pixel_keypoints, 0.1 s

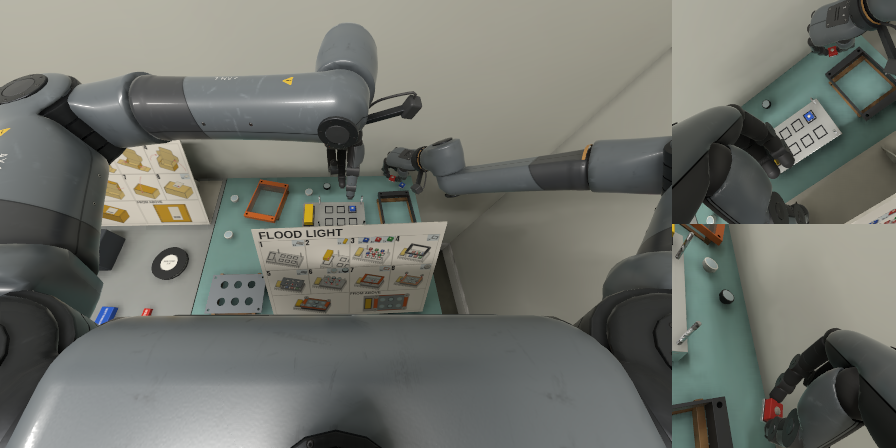R 187 -159 735, 10 28 96, -74 -63 25, 6, tips 16 30 124, 25 60 125, 6 45 66, -13 42 59. L 26 -79 463, 2 84 54, 6 54 -84, 37, tips 17 -20 124, 26 -73 125, 6 -73 125, -13 -41 66. Base. Head 0 62. Camera 689, 0 -47 -88

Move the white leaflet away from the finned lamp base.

R562395500558429501554424498t502507498i499494497m500500500r500500500 L513348499513449505510435494t500501500i500500500m500501500r500501500 B478500500 E500500
